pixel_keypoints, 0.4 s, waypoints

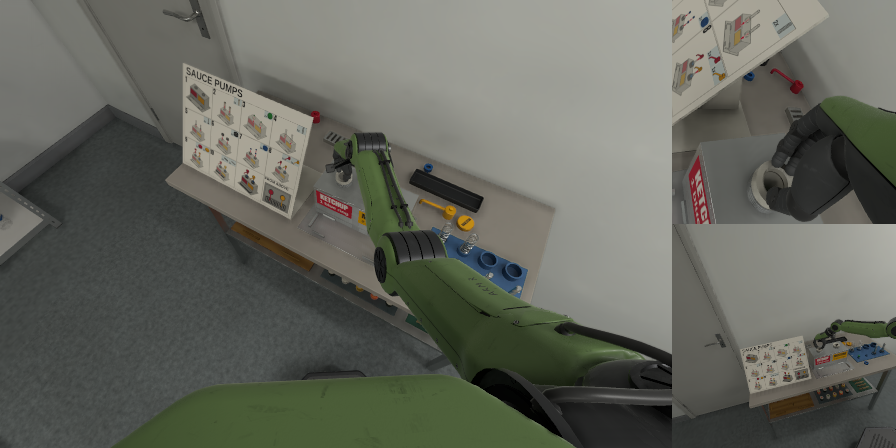R 22 -140 880, 0 50 87, -28 -83 48, 20, tips 15 30 124, 24 65 125, 6 66 125, -10 42 57. Base. Camera 865, 0 -50 -87

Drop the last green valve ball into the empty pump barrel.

R508375500509433498504412502t500496500i500502501m500502500r500498507 B500500500
